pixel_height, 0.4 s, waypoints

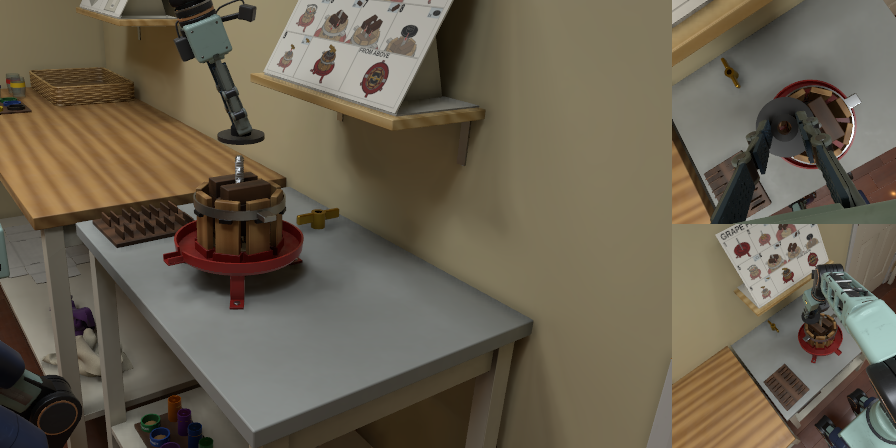R -159 265 1145, 35 93 13, 32 1 -95, 35. Base. Camera 550, 2 37 93, 100 -5 0

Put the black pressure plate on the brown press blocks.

R236126281498497502488 B500500500
